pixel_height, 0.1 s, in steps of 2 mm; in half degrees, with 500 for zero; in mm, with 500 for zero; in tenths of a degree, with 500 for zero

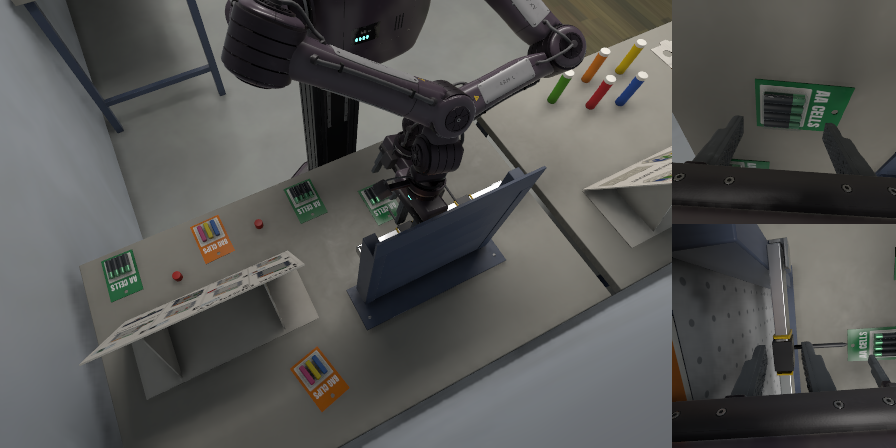R 139 787 379, -11 98 -17, -44 11 89, 35. L 125 967 595, -30 94 -16, 45 0 -89, 82. Base. Camera 1828, 0 90 44, 100 0 0

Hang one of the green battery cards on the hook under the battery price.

R405225521 L383182428500500500500 B500500500
